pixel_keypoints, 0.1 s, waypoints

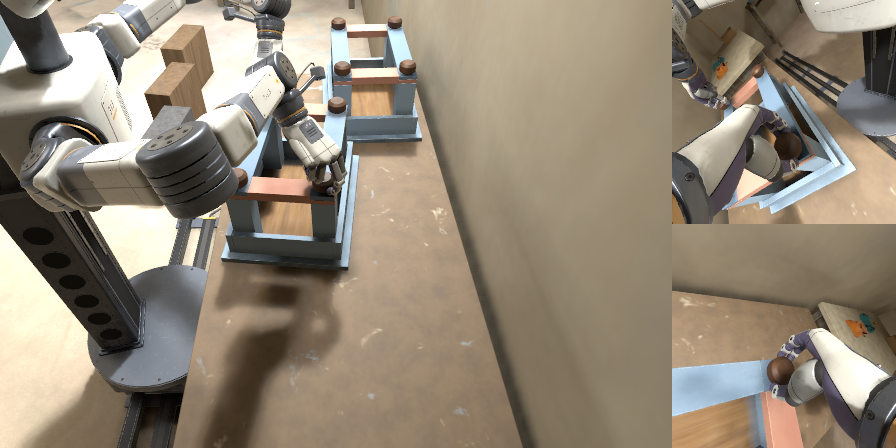R -26 -88 908, 1 68 73, 75 48 -45, 40, tips 15 19 124, 24 73 125, 6 74 125, -10 43 56, -22 42 51. L -176 -312 1118, 2 68 73, 14 -72 67, 39, tips 16 -20 124, 24 -74 126, 6 -74 125, -10 -43 56, -22 -42 51. Camera 821, -1 -68 -73

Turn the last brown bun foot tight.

R484360500484423501487445498t500508499i498495500m500495499r500499501l501498501 L423243500436307492422317508t497491499i499507499m500506499r500501501l500500500
